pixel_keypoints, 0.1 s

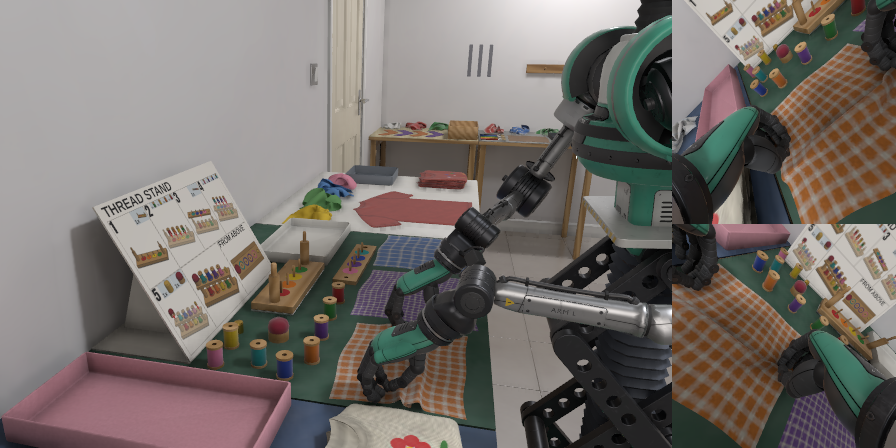R 146 197 996, -1 97 26, -100 -3 7, 0, tips 18 49 116, 20 60 122, 4 66 123, -13 68 122, -27 70 109. L 91 254 813, -1 94 33, 93 13 -34, 0, tips 18 -52 115, 21 -60 122, 4 -67 123, -13 -69 122, -28 -72 109. Base. Camera 496, 1 -95 -30

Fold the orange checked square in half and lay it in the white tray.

R580565499584656499570654500t499494504i500497501m500497500r500494500l500494500 L562641500574750493542738506t497529510i500489503m500496503r500498500l500498500 B500500500
